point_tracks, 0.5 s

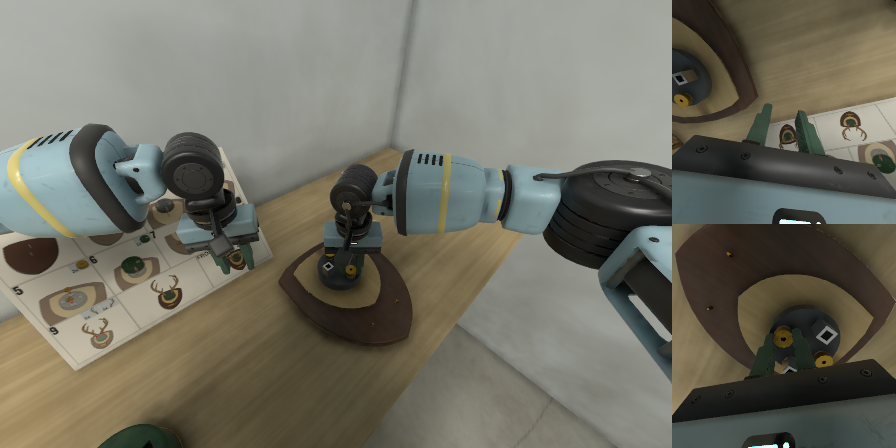R 34 99 544, 1 75 67, -100 0 1, 24. L -187 77 459, 0 74 67, -97 16 -17, 34. Base. Head 0 42. Camera 1367, 0 -74 -67
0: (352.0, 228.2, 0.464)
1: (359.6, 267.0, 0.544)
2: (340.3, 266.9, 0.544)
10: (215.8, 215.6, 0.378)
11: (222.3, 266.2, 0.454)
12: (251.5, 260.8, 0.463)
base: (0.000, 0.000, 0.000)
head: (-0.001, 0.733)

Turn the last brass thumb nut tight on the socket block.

0: (353.5, 228.5, 0.463)
1: (354.9, 273.9, 0.530)
2: (347.0, 261.4, 0.556)
10: (215.7, 215.7, 0.378)
11: (222.2, 266.2, 0.454)
12: (251.4, 260.8, 0.463)
